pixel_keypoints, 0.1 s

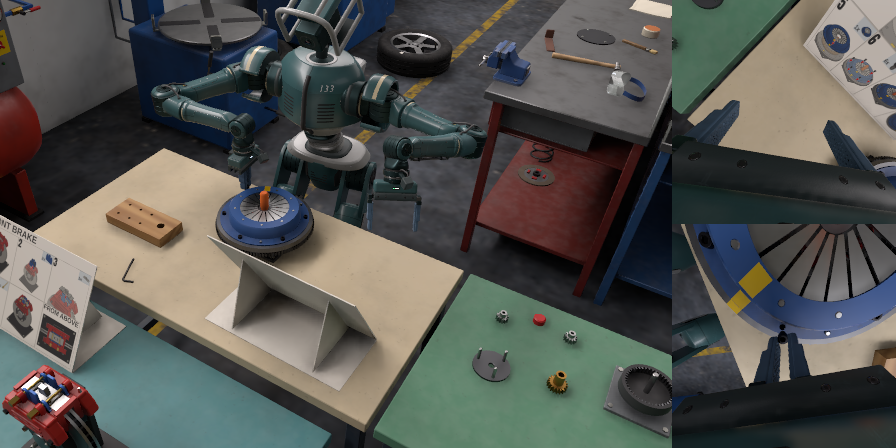R -285 -127 1980, -4 78 63, -43 55 -71, 12. L 151 5 1678, -4 97 25, -100 -4 -4, 110. Base. Camera 1277, 5 -77 -63

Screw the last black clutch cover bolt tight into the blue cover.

R408394502412440500409444504 L558435500 B500500500
